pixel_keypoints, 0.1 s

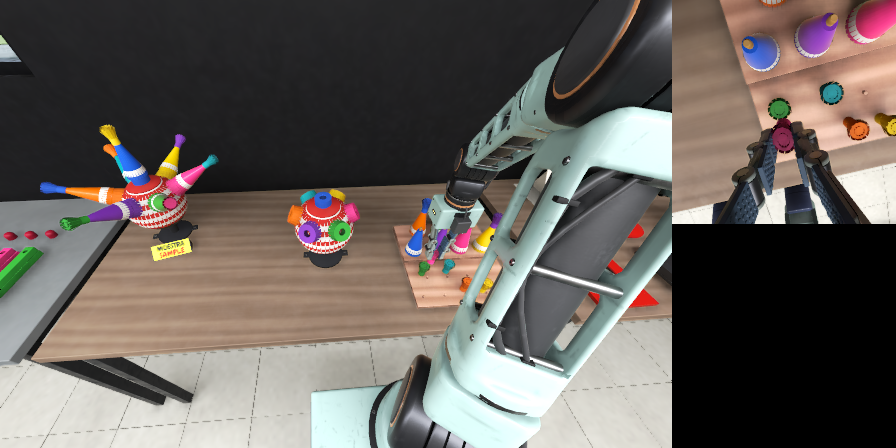R 274 76 684, 0 70 71, 100 -5 5, 19. Base. Camera 660, 0 -70 -71

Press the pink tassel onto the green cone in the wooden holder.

R618465510598514509609513508 B500500500
